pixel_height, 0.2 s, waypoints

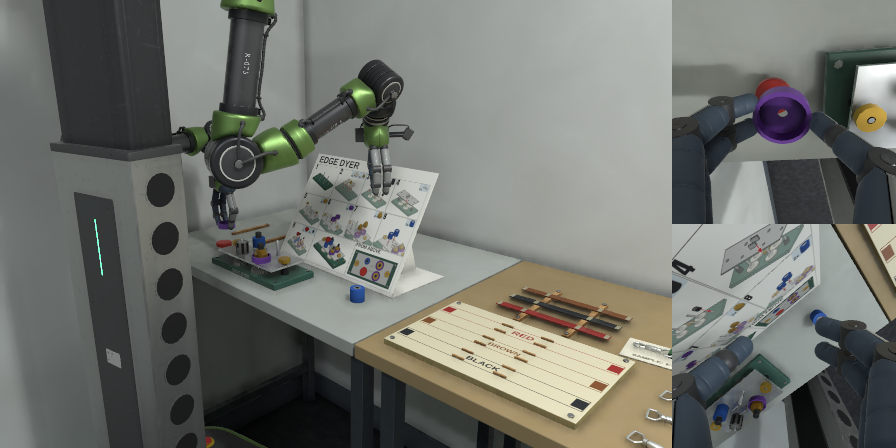R 93 262 1224, 5 100 -8, 13 -9 -99, 51, tips 0 -35 145, 12 33 146, -12 33 147. L -308 410 1464, -2 100 2, 56 2 -83, 40, tips 0 29 145, 12 -29 147, -12 -29 147. Base. Camera 500, 0 28 96, 100 1 0

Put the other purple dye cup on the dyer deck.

R377185238500500500501t500500500i500500500m500499500 L240217114499524499485t500487497i500511498m500510498 B500500500
